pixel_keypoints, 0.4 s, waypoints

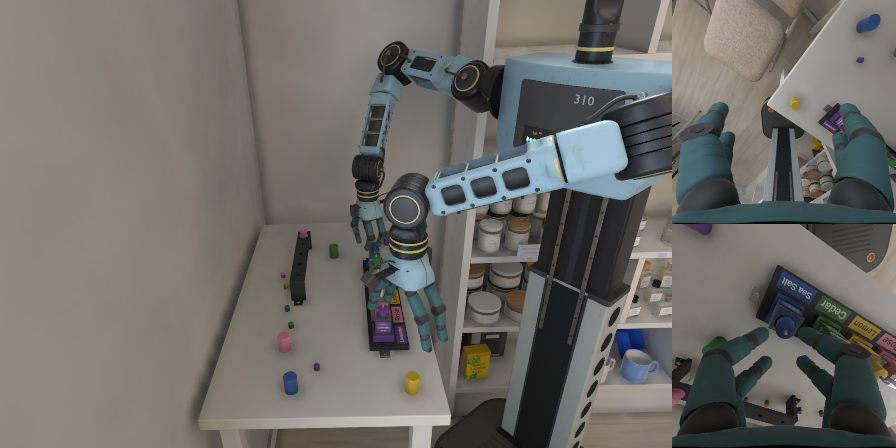R 93 48 1282, 4 89 45, 47 38 -80, 29, tips 18 -23 132, 19 23 131, -19 22 131, -19 -22 131. L 119 161 766, 4 89 46, -59 -35 73, 112, tips 19 66 131, 19 -66 131, -19 -66 131, -19 66 131. Base. Camera 741, -4 -89 -46

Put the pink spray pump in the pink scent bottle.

R507447516501499513516507517t500499499i500502500m500502499r500497500 L570549500543612500597669500 B500500500
